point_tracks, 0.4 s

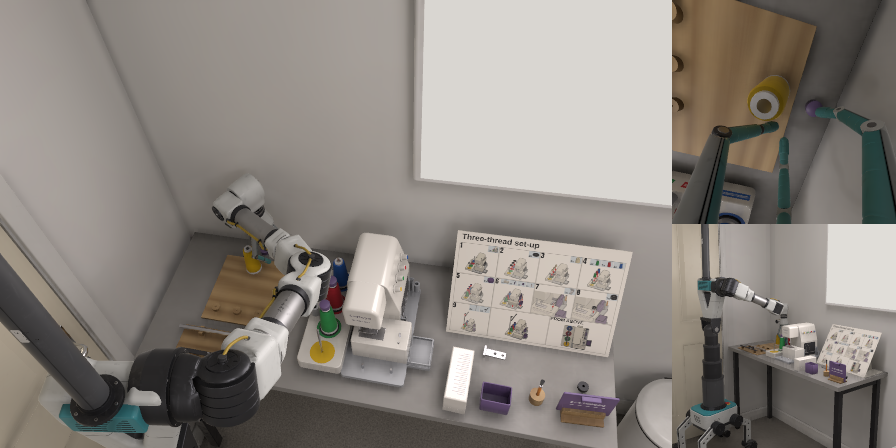R -196 98 1868, 15 64 75, 47 -72 51, 49, tips 0 -16 200, 52 30 200, -14 8 200. Base. Camera 2281, -9 -63 -77
0: (261.0, 230.4, 1.777)
1: (264.6, 263.8, 1.850)
2: (276.5, 246.9, 1.885)
3: (0.000, -0.016, 0.200)
4: (0.052, 0.030, 0.200)
5: (-0.014, 0.008, 0.200)
base: (0.000, 0.000, 0.000)

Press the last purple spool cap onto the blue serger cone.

0: (261.9, 233.2, 1.786)
1: (265.4, 266.3, 1.859)
2: (277.3, 249.5, 1.894)
4: (0.053, 0.031, 0.200)
